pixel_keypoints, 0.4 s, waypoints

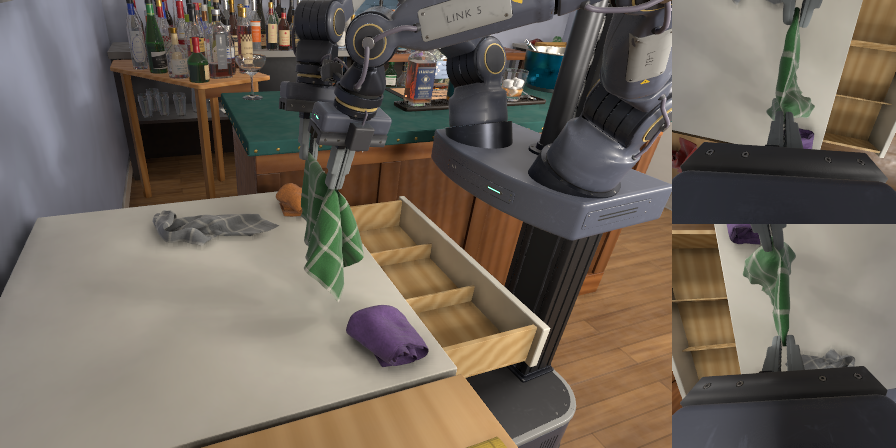R -51 -131 802, -10 95 28, -92 2 -40, 7. L -2 -71 701, -24 79 57, 90 -5 44, 2. Base. Camera 1301, 4 -87 -49

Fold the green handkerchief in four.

R473281442470388436458386438 L518319426497429431487429432 B500500500
